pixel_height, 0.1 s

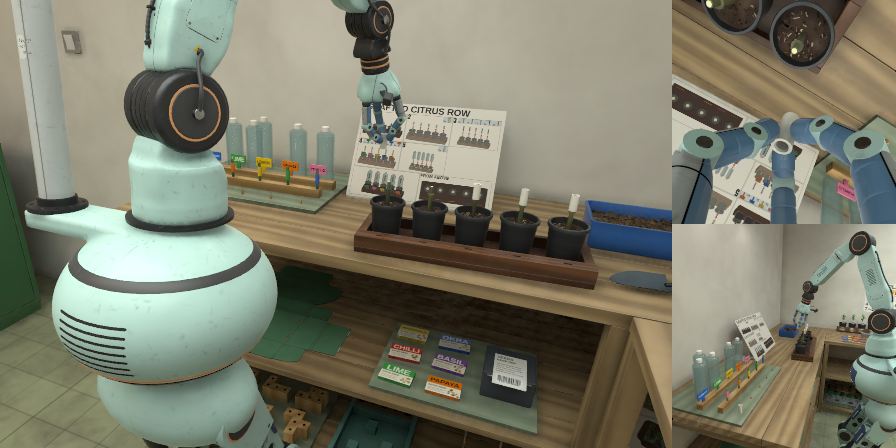R 115 226 1065, 19 96 20, -92 11 39, 11, tips 0 -12 146, 11 7 146, -13 7 146. Base. Camera 474, 1 39 92, 100 -2 0

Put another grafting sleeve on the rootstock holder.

R404140242499505499489t500506497i493496496m508495496 B500500500
